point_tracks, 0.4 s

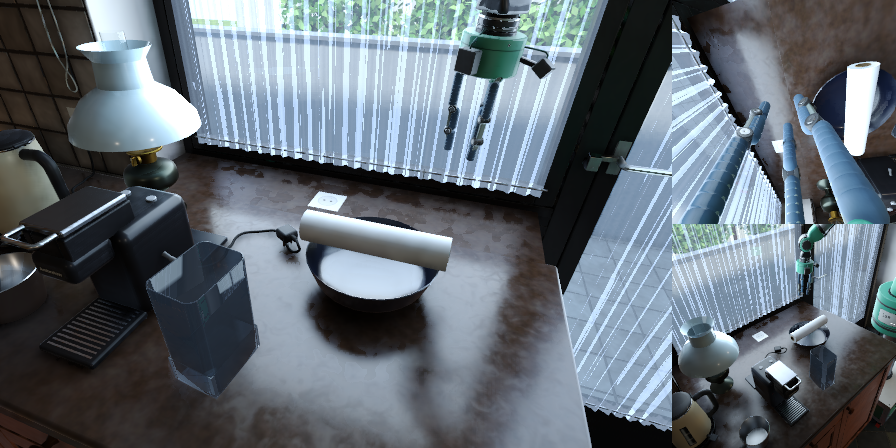R 247 -150 739, -5 80 60, 17 60 -78, 44. Camera 519, 1 -83 -55
0: (480.9, 80.8, 0.667)
1: (456.8, 137.5, 0.765)
2: (471.3, 152.3, 0.714)

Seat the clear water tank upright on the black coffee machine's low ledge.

0: (439.0, 90.4, 0.616)
1: (406.4, 149.7, 0.706)
2: (432.0, 166.0, 0.668)
